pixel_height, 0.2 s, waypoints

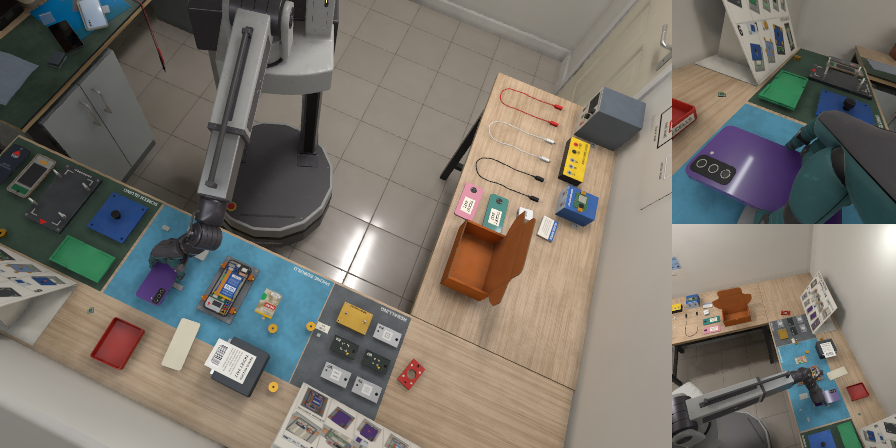R -365 1229 363, -15 91 -39, -91 2 41, 42, tips 15 5 122, 16 92 122, 7 32 74, -8 28 68, -16 30 59. Base. Camera 1272, 10 91 40, 99 -11 0

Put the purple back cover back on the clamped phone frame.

R164270051500500500485t502525497i501477501m500500497r500500496l500501499 B500500500
